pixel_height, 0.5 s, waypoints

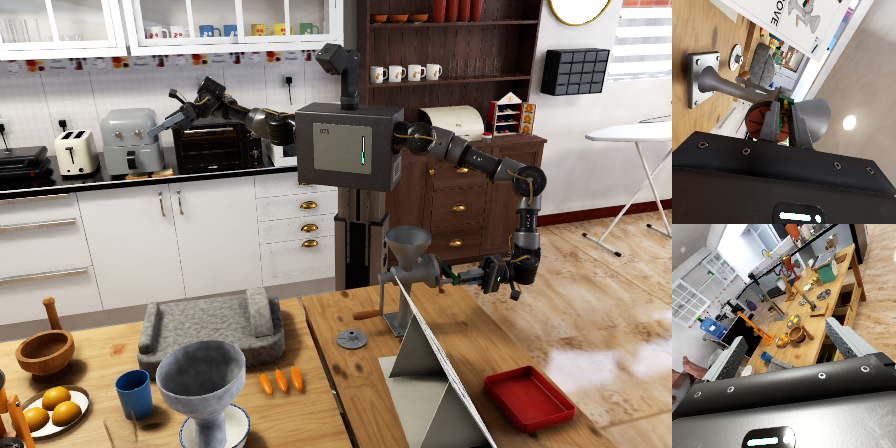R -585 372 1622, -54 21 -81, -70 41 58, 110. L 362 746 1274, -97 0 -26, 5 -98 -17, 14. Base. Camera 926, 0 41 91, 100 1 0

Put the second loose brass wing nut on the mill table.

R158127554 L462278180523500506486 B500500501
